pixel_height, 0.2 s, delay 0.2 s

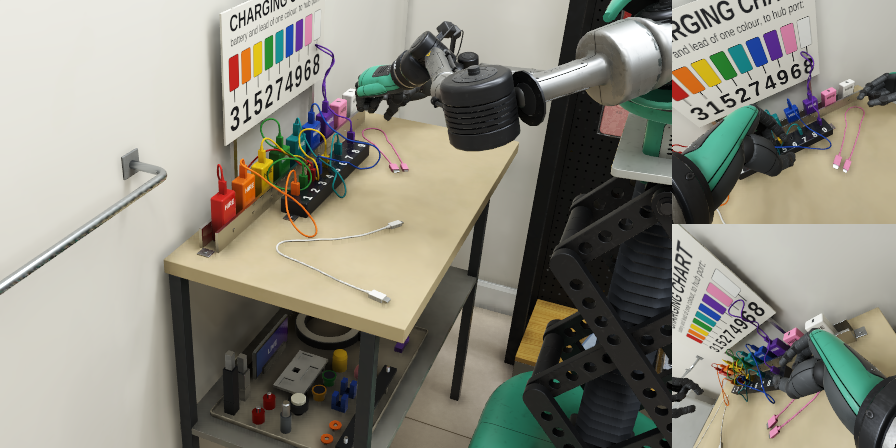R 149 633 1678, -46 17 -87, -87 10 48, 7, tips 15 31 124, 15 63 126, 6 44 74, -10 40 66, -21 39 60. L 105 574 1444, 5 92 39, 87 15 -47, 10, tips 15 -29 124, 15 -64 125, 6 -44 74, -10 -40 66, -21 -39 60. Base. Camera 744, 2 50 87, 100 -4 0

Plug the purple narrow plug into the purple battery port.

R391096112500500500499t500500500i499500500m500500500l500500500 L392115167503505500501t500500500i500499500m500500500r500500500l500500500 B500500500
